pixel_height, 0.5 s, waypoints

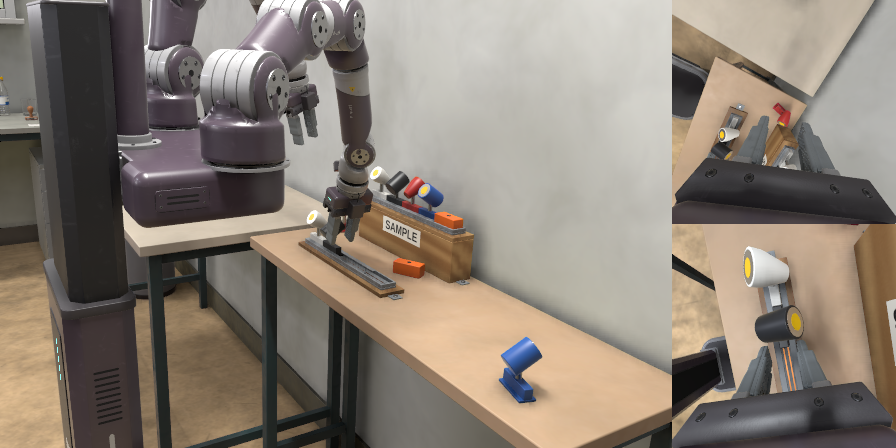R 22 441 1375, -15 94 30, 87 -2 49, 37. L -71 254 1612, 18 96 21, 62 -28 73, 42. Base. Camera 507, 1 29 96, 100 -3 0

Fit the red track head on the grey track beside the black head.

R362216132496481492500 L317175150464425477495 B500500500
